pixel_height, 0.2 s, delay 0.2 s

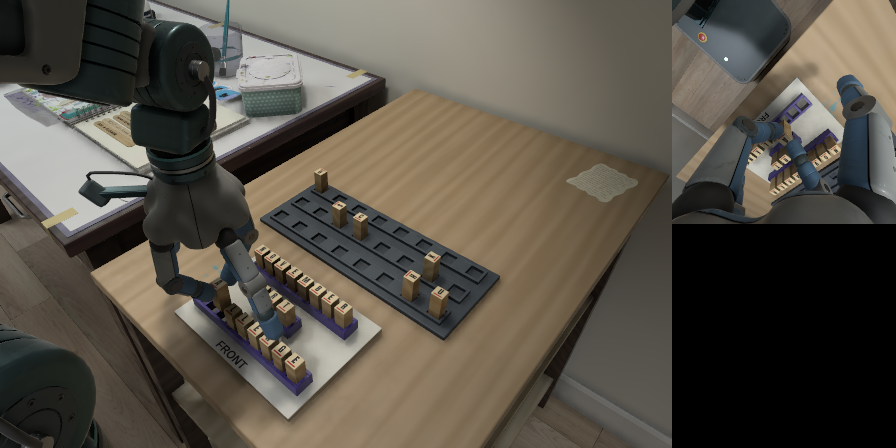R -151 414 386, 0 100 -1, 68 0 73, 11, tips 0 -14 157, 97 0 156, 0 16 157, -100 0 155. Base. Camera 499, -2 65 76, 100 3 0

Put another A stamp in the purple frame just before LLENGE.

R216282082500500500489t500508497i507500497m500485492r498500499 B500500500
